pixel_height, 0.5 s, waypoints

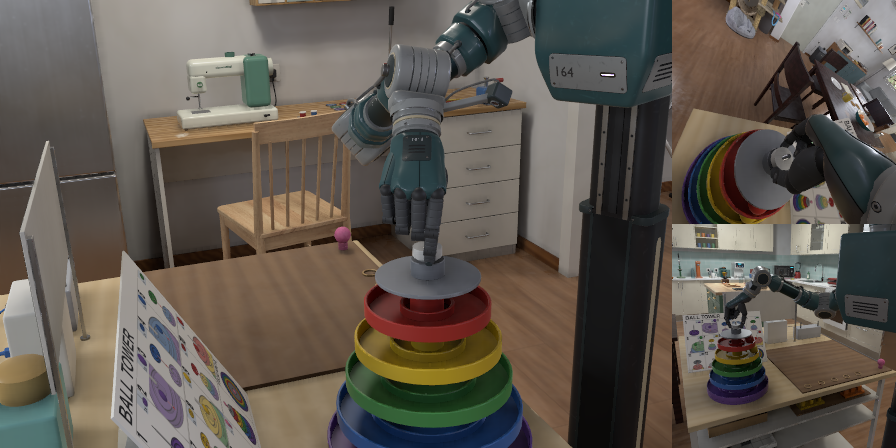R 100 322 831, 1 100 0, -14 0 -99, 18, tips 15 25 124, 16 69 125, 6 45 69, -10 42 63, -21 40 57. Base. Camera 616, -1 33 95, 100 5 0

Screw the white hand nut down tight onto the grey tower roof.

R428245296500500501504t489498500i510501500m500500499r500500499l500500499 B500500499
